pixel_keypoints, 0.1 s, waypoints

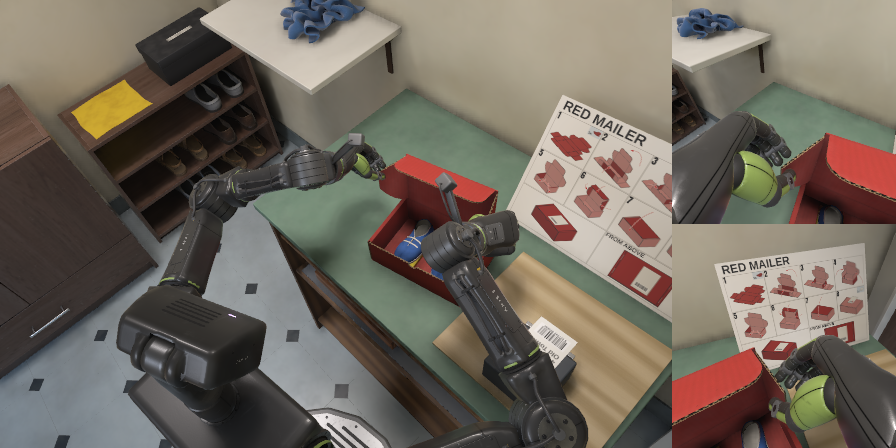R 287 -2 988, 7 -3 100, 98 -18 -7, 19, tips 15 31 124, 21 65 125, 4 65 125, -12 66 121, -27 68 109. L 97 -113 1112, 73 39 57, 4 80 -60, 13, tips 14 -37 122, 19 -66 125, 3 -63 125, -12 -63 121, -28 -63 109. Base. Camera 1025, -17 -59 -79

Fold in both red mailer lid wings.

R675501482643503484666495486t500497500i500502500m500501500r500502500l500502500 L498368505537422499538401503t501508502i502500501m501496500r500496501l500493500 B500500501
